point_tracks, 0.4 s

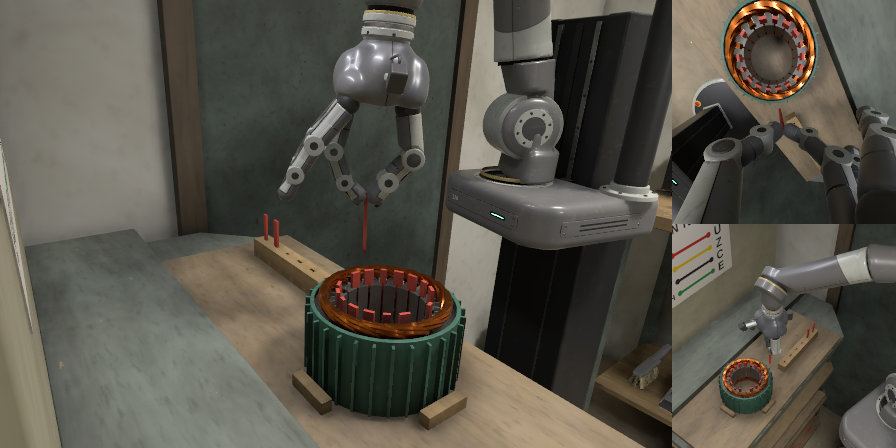R 39 -46 575, -11 94 33, -99 -10 -6, 0, tips 0 -13 175, 30 99 175, 0 9 178, -30 97 176. Camera 363, 3 -94 -33
0: (378.7, 89.9, 0.536)
1: (373.2, 187.8, 0.576)
2: (357.7, 186.2, 0.575)
3: (0.000, -0.013, 0.175)
4: (0.030, 0.099, 0.175)
5: (0.000, 0.009, 0.178)
6: (-0.030, 0.097, 0.176)

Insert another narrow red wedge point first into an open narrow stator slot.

0: (435.1, 96.3, 0.465)
1: (425.2, 207.8, 0.504)
2: (407.3, 205.0, 0.507)
3: (0.000, -0.005, 0.172)
5: (0.000, -0.005, 0.172)
